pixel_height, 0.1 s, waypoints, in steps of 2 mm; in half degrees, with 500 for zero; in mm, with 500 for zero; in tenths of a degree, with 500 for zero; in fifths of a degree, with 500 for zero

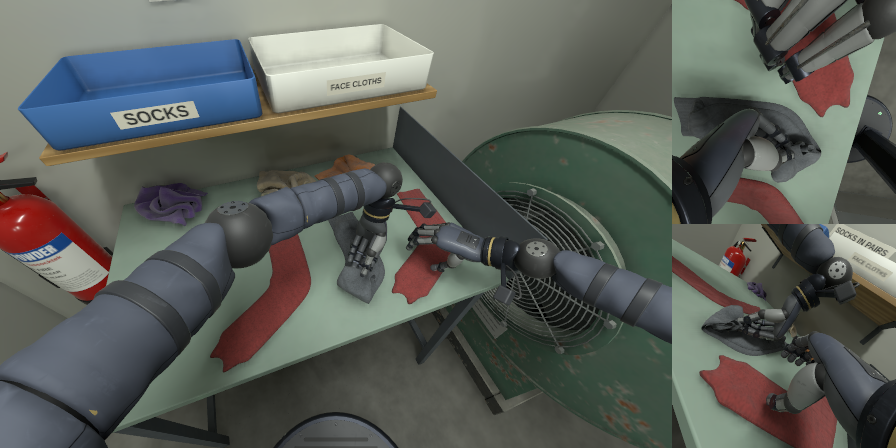R 209 543 375, -39 88 26, -73 -47 50, 62, tips 15 8 124, 21 85 125, 4 85 125, -12 86 122, -28 88 109. L 68 562 346, -37 59 -72, -27 -81 -53, 0, tips 16 -39 125, 21 -54 126, 4 -48 126, -12 -46 122, -28 -49 109. Base. Head 0 49. Camera 1400, 0 75 66, 100 0 0

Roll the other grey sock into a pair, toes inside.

R422255429500500500499t500499500i501499500r500501500l500500500 L362273420510500495501t504459477i499524488m502511493l500500500 B500500500 E501499
